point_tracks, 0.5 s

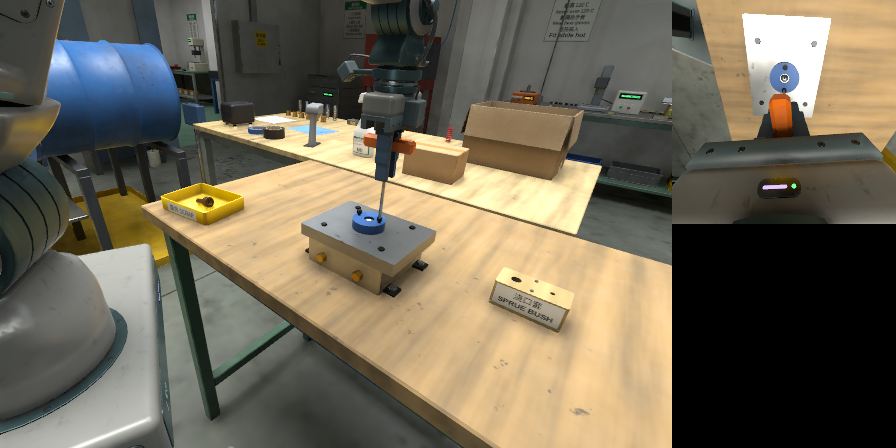R 81 -86 529, -4 89 46, 54 -37 76, 17. Base. Camera 342, 4 -89 -46
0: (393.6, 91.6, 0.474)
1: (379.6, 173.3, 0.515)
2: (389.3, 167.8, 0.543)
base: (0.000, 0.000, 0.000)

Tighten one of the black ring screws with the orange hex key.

0: (393.1, 93.8, 0.476)
1: (377.7, 171.5, 0.532)
2: (390.0, 172.7, 0.529)
